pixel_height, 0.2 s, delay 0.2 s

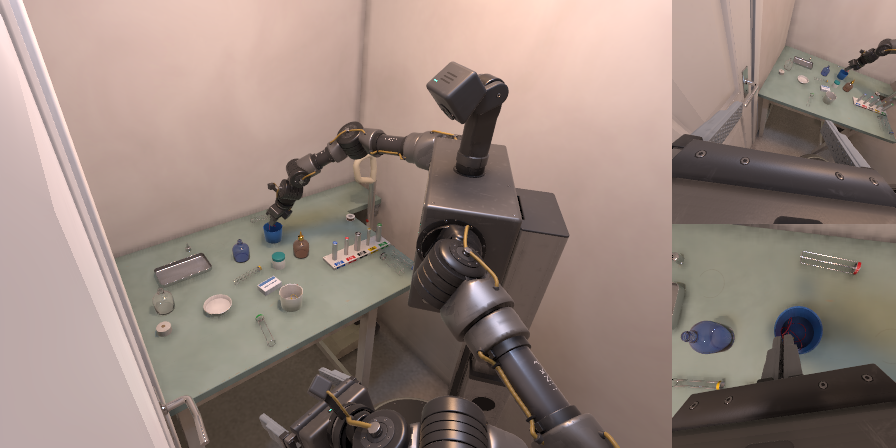R -232 931 1375, -41 87 26, 51 -1 86, 3. L -44 600 386, -59 48 65, 73 -3 69, 110. Base. Camera 1037, 1 56 83, 100 -3 0

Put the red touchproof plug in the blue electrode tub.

R272226062499500499497 L297397437 B500500500
